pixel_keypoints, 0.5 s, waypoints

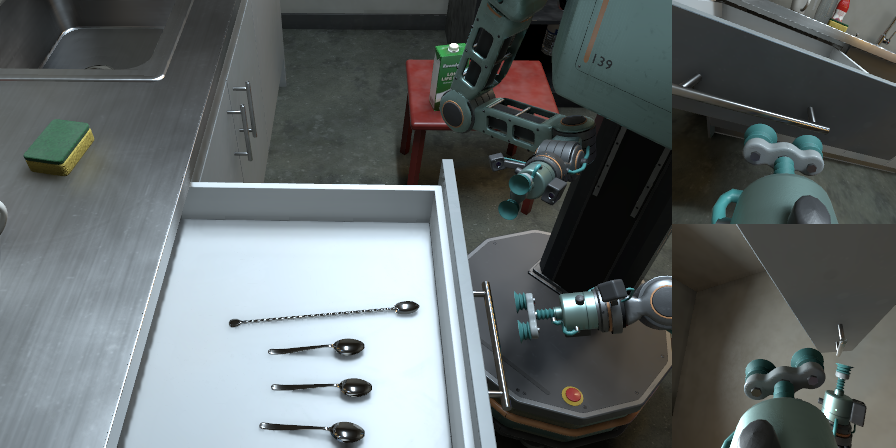R 274 -40 925, -62 37 -69, -18 79 59, 40. L 261 134 863, -95 14 29, 7 -78 62, 40. Camera 766, -1 -67 -74

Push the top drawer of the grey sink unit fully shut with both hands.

R703447522654450559646494558 L764615524675600511680653509
